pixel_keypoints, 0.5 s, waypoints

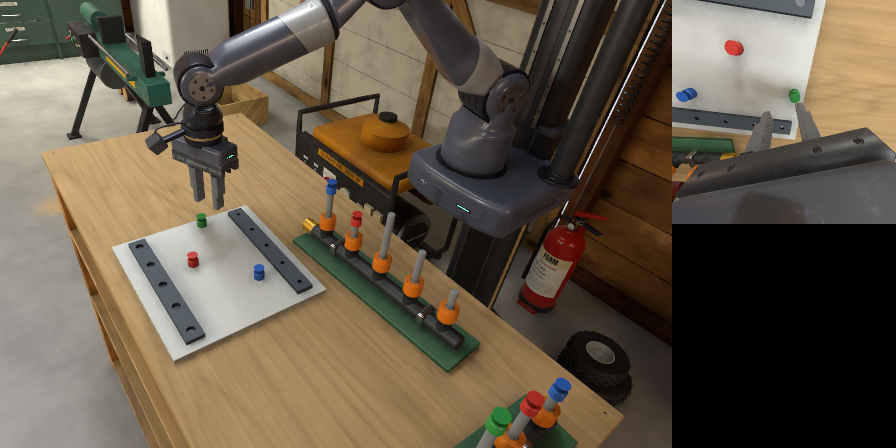R -237 -48 855, -9 80 59, -87 -35 34, 35. Base. Camera 577, 10 -79 -60

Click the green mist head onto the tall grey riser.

R358383515375476515354461515 B500500500
